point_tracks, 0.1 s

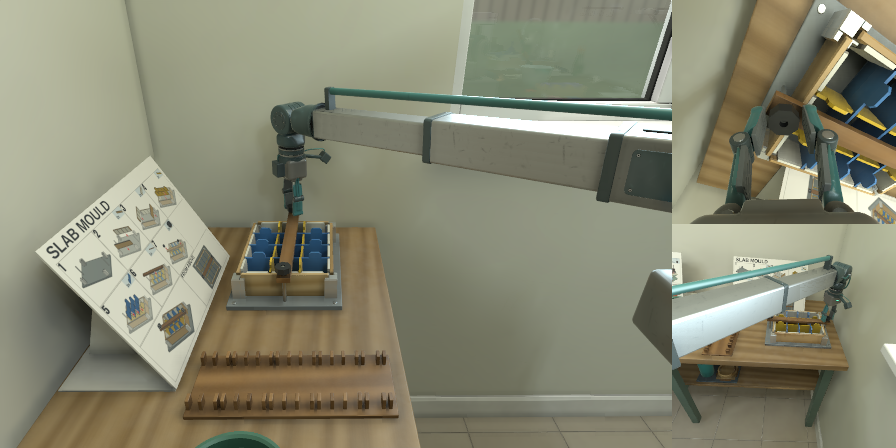R -111 -46 1124, -1 89 45, 52 39 -76, 38. Base. Camera 567, 1 -89 -45
0: (290.8, 160.9, 1.071)
1: (287.3, 201.4, 1.147)
2: (297.3, 209.4, 1.102)
base: (0.000, 0.000, 0.000)

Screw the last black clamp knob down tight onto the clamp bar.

0: (290.6, 160.9, 1.070)
1: (282.1, 203.5, 1.133)
2: (302.5, 207.0, 1.115)
